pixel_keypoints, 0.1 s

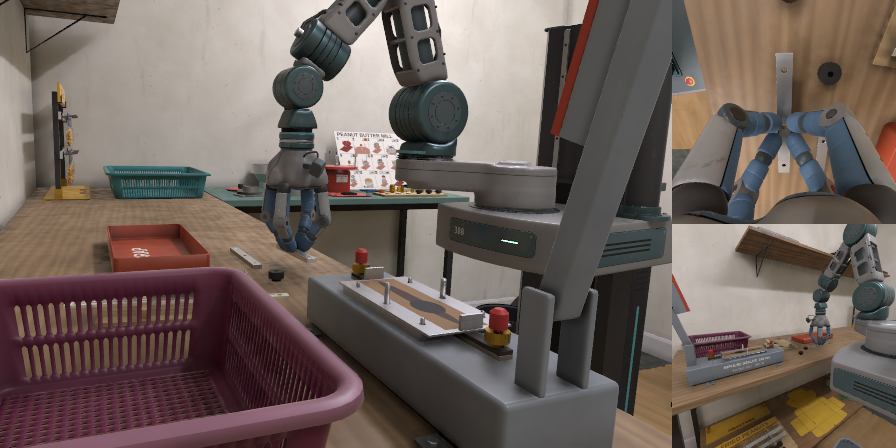R -71 31 970, -3 99 15, -93 -8 35, 14, tips 0 -17 156, 17 0 155, 0 17 156, -16 0 156. Camera 230, 3 -99 -15

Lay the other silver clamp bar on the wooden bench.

R460441503463544505453543500t500511494i483500490m500480488r520500488
